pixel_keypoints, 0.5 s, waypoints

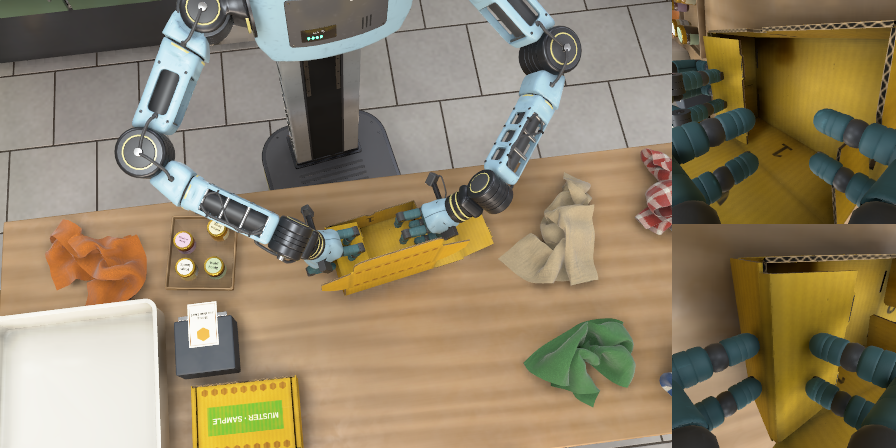R 14 66 1411, 45 18 88, 84 -41 -35, 30, tips 19 -23 110, 19 24 109, -19 23 109, -19 -24 110. L 142 24 1399, -70 39 60, 66 2 75, 36, tips 19 26 111, 19 -26 111, -19 -26 111, -19 27 111. Base. Camera 1411, -2 -33 -94

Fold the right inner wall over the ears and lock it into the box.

R492507533493561515512552529t500501500i500499499m500498499r500506499 L610483506573516506556516502t500505502i500500500m500500500r500506501 B500500500
